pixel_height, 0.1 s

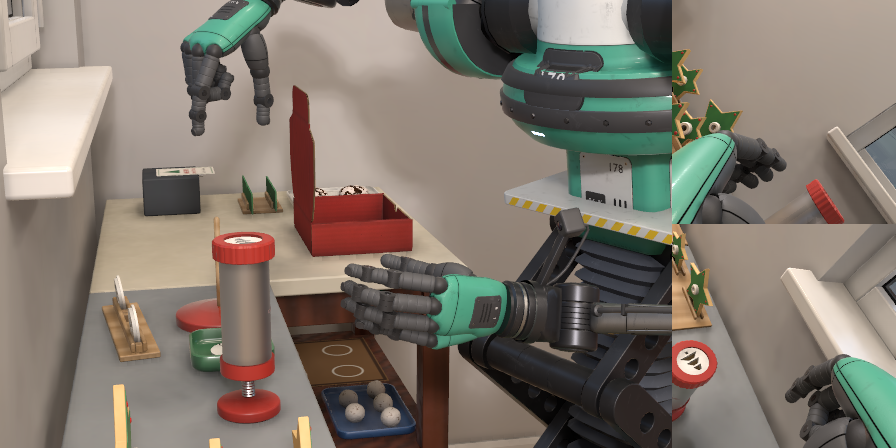R -120 155 1149, 1 100 0, -69 1 -72, 55, tips 15 -1 124, 15 94 125, 6 44 74, -10 40 66, -22 39 60. L 37 296 1017, -90 -18 40, 38 11 92, 88, tips 15 5 124, 21 -99 125, 4 -98 125, -13 -99 122, -28 -98 106. Camera 453, 0 24 97, 100 1 0

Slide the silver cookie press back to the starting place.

done
